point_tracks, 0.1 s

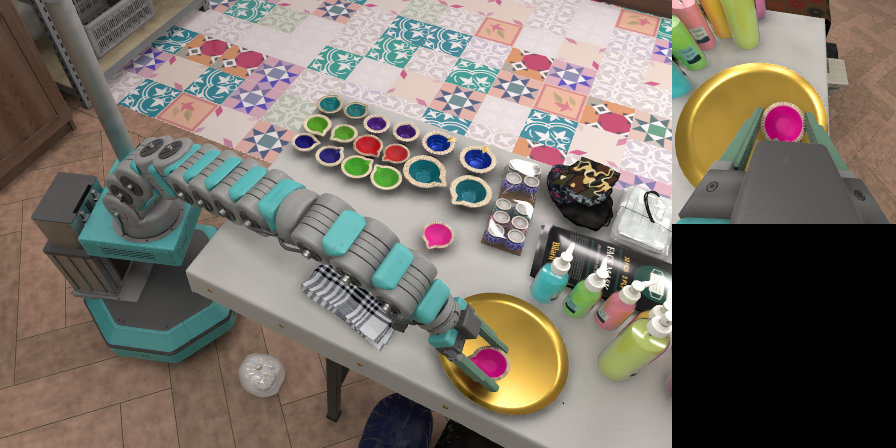R 262 233 858, 69 63 35, -40 74 -54, 59. Camera 856, 0 -59 -80
0: (449.6, 323.7, 0.816)
1: (499.8, 344.1, 0.880)
2: (488.6, 386.6, 0.837)

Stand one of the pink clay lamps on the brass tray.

0: (448.7, 325.3, 0.820)
1: (498.5, 345.9, 0.884)
2: (487.7, 387.1, 0.842)
